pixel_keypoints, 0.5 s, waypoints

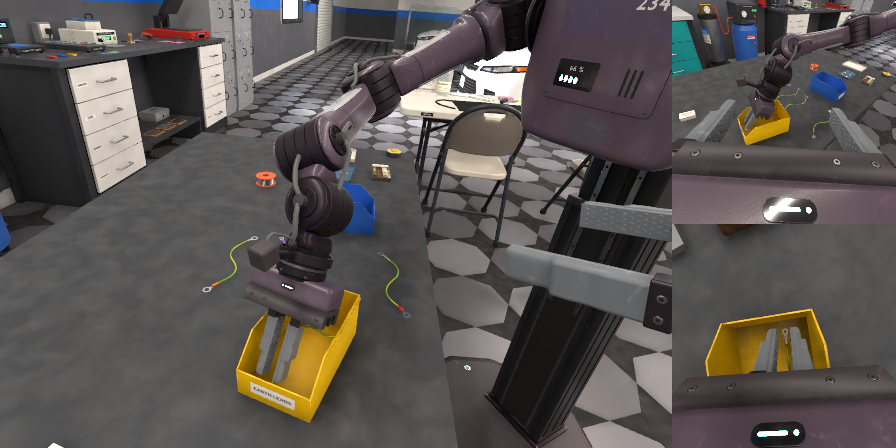R -78 178 479, -28 96 2, -89 -27 37, 14. L 164 10 272, -63 -18 75, 77 -26 58, 110. Camera 426, 7 -87 -49

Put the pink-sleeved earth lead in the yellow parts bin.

R463560486448707486426691486 L917597500762485500685563499
